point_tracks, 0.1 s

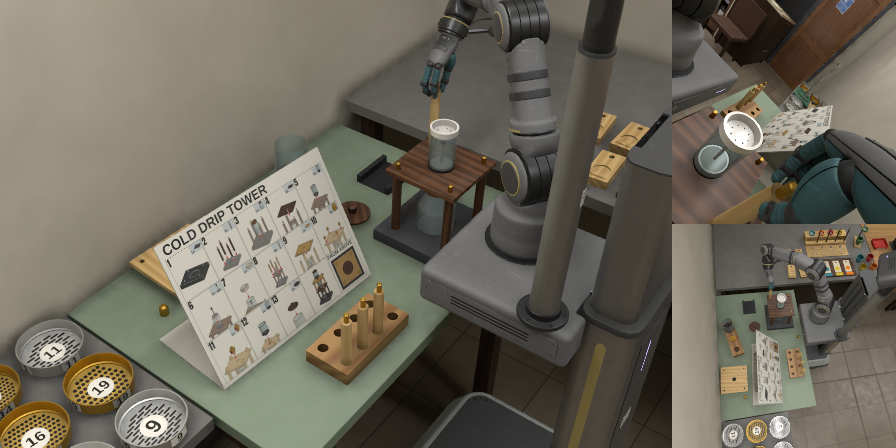R 215 -282 1790, -3 82 58, -64 43 -64, 19, tips 12 23 105, 17 55 106, 3 55 105. Base. Camera 1237, -1 -77 -63
0: (443.0, 35.4, 1.721)
1: (442.1, 86.1, 1.803)
2: (431.7, 92.2, 1.777)
3: (0.012, 0.023, 0.105)
4: (0.017, 0.055, 0.106)
5: (0.003, 0.055, 0.105)
base: (0.000, 0.000, 0.000)

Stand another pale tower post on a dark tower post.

0: (443.7, 19.4, 1.693)
1: (444.5, 70.5, 1.780)
2: (430.5, 78.8, 1.745)
3: (0.012, 0.016, 0.105)
4: (0.018, 0.063, 0.106)
5: (0.004, 0.062, 0.105)
